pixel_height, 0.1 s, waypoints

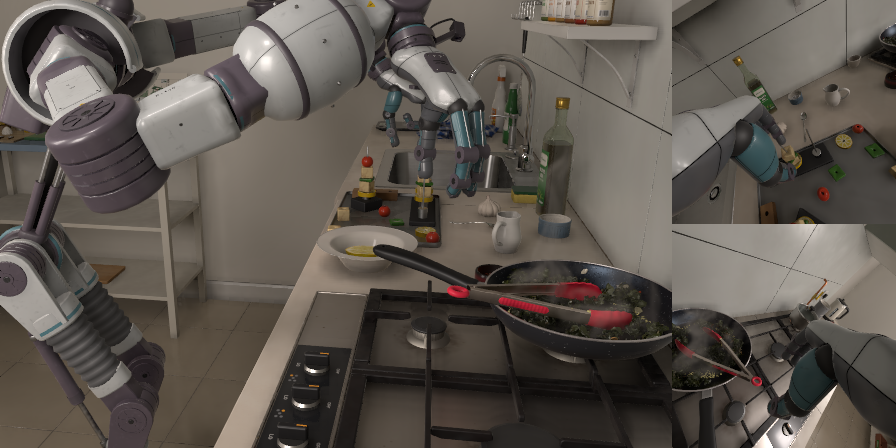R 148 211 845, -3 100 -2, 39 -1 -92, 76, tips 21 10 153, 30 106 155, 5 106 155. L 174 295 1519, -1 99 -14, -99 0 11, 23, tips 21 -27 153, 23 -88 155, 9 -54 93. Base. Camera 480, 0 32 95, 100 0 0

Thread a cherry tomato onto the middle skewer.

R444173269500500500500t500500500i500501500m500499500 L391151156506486500500t500499500i500500500m500500500 B500500500
